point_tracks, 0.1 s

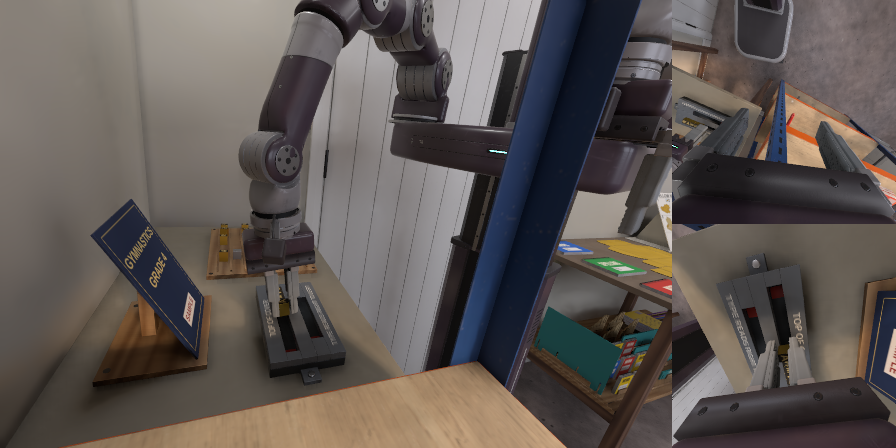R -81 124 469, 1 94 35, -94 12 -30, 17. L 254 -19 331, -11 95 30, 60 30 -74, 94. Base. Camera 1166, 11 -95 -30
0: (276.5, 231.1, 0.427)
1: (294.3, 300.4, 0.475)
2: (270.5, 305.3, 0.464)
10: (608.9, 87.2, 0.295)
11: (636.8, 221.5, 0.289)
12: (513.2, 193.7, 0.373)
base: (0.000, 0.000, 0.000)

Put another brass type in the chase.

0: (274.4, 231.9, 0.427)
1: (290.0, 301.8, 0.473)
2: (270.6, 305.7, 0.464)
10: (608.6, 87.3, 0.295)
11: (636.7, 221.4, 0.289)
12: (513.1, 193.8, 0.374)
